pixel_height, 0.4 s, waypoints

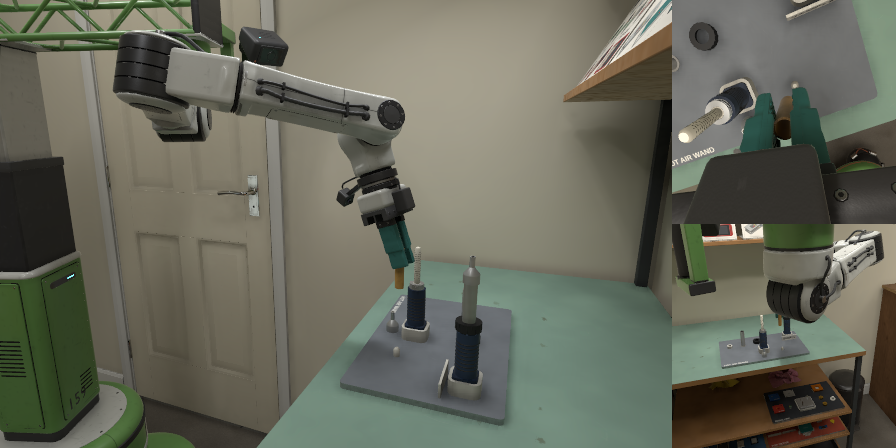R 110 225 712, 28 94 -19, -56 0 -83, 15. Base. Camera 415, 0 22 97, 100 1 0

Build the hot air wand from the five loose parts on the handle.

R419205269501482500495 B500500500
